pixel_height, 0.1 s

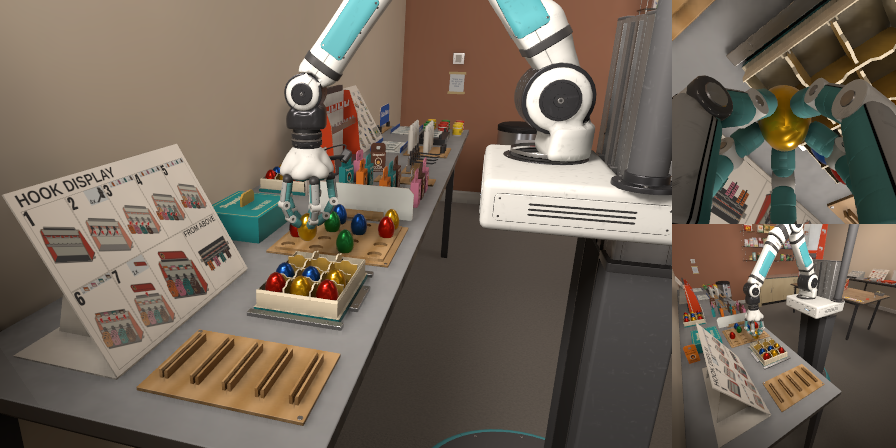R -54 339 1042, 0 100 1, -29 1 -96, 29, tips 0 -21 146, 20 -6 146, 13 18 146, -14 18 146, -21 -7 146. Base. Camera 467, 0 32 95, 100 -1 0

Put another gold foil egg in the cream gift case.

R297229114499500500485t500508496i489504494m493490494r507491495l511503494
